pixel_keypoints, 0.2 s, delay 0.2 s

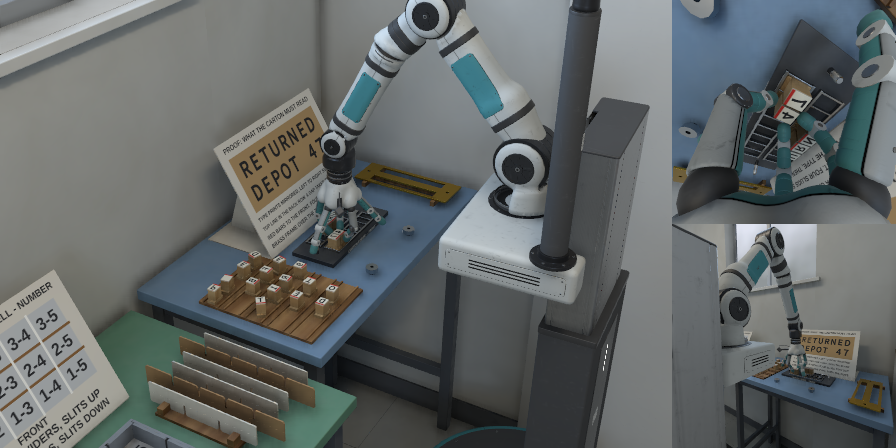R 10 18 2244, 1 84 54, -58 -43 68, 34, tips 0 -25 147, 101 -32 138, 15 20 147, -14 20 146, -104 -33 137. Base. Camera 1220, -1 -86 -51

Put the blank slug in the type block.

R503442498511513497496497499t500500500i511496492m500501500r500500500l493498494 B500500500
